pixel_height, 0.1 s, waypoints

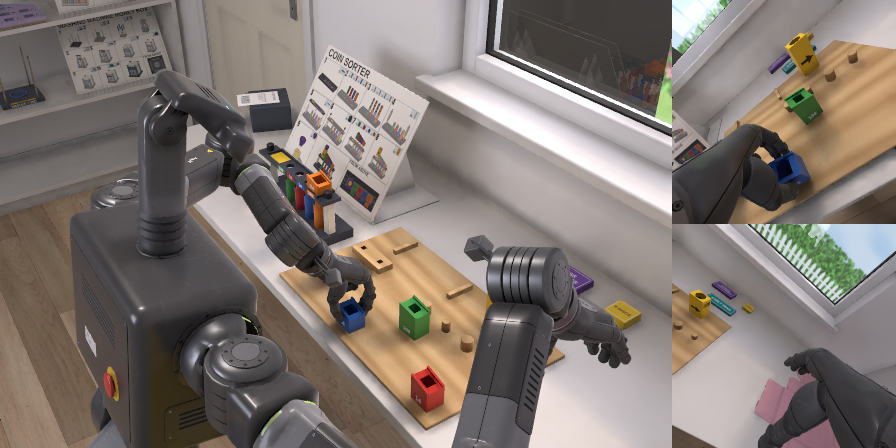R 270 712 739, 0 100 0, 85 0 53, 96, tips 15 -12 123, 21 106 124, 4 106 125, -13 107 122, -28 104 102. L 0 947 1141, 0 100 0, -85 0 -53, 31, tips 15 -22 124, 24 -68 125, 6 -68 125, -10 -41 64, -21 -39 58. Base. Camera 985, -2 55 84, 100 3 0

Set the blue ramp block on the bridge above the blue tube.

R564366273500500500500 L350302056500500500485t503468489i498516495m499515494r500500497l501501499 B500500500
